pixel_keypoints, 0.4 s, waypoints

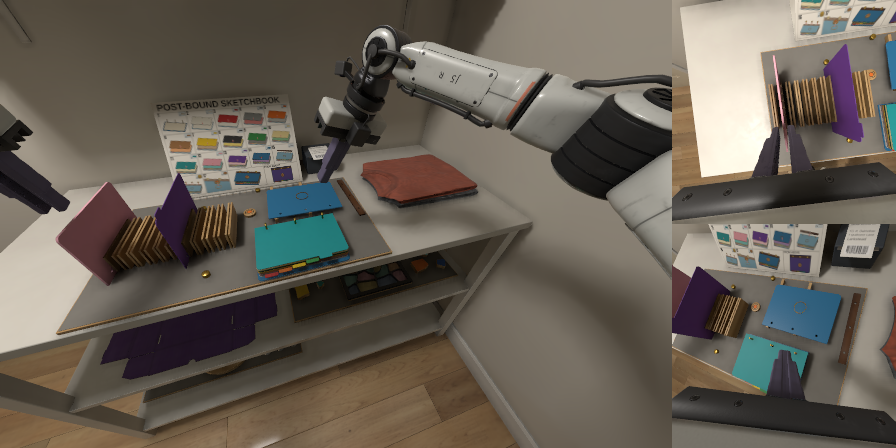R -28 -113 526, -41 56 72, 85 -6 53, 0. L -517 -36 405, -5 60 80, 96 -20 22, 16. Base. Camera 438, 0 -75 -66

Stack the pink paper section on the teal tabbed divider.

R510362499482427496492427503 L184427663256492626235496627 B500500500
